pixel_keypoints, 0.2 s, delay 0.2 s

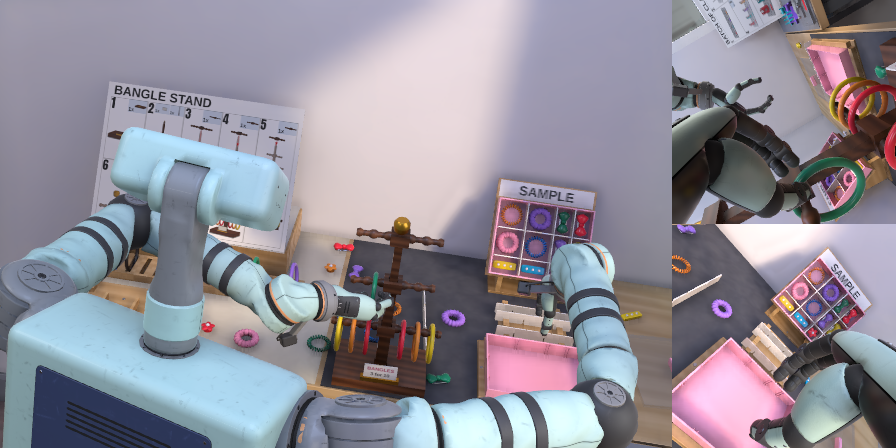R 353 163 1427, -9 84 53, 14 -52 84, 38, tips 12 14 104, 18 65 106, 3 65 105. L 61 127 1437, 32 -17 93, -93 -21 29, 16, tips 13 -25 104, 17 -53 106, 3 -54 105. Base. Camera 1801, 9 -84 -53

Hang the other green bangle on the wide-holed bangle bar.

R721555500706659498704624501t500500500i500500500m500500500 L475642491489618493505624494t500497500i500501500m500501500 B500500500
